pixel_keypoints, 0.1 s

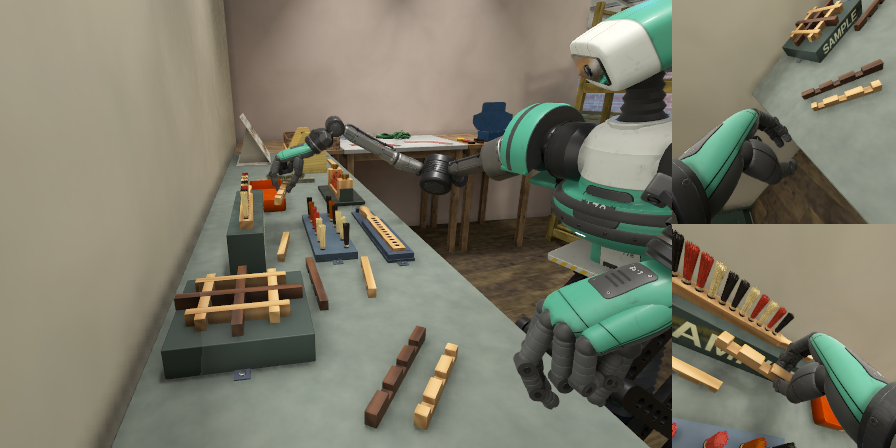R -148 -105 1162, -22 93 30, -98 -20 -9, 12, tips 15 34 124, 23 61 125, 6 60 125, -10 42 56, -22 41 51. L 217 152 376, 2 95 32, 99 3 -14, 27, tips 15 -26 124, 23 -68 126, 6 -67 125, -10 -40 66, -21 -39 60. Base. Camera 396, -1 -95 -31

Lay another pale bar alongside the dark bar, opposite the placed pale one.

R459386454455451454448449456t501514495i499495498m499494498r500500500l501500501 L756567500763747499703741501t500500500i500500500m500500500r500499499l499500499 B500500500
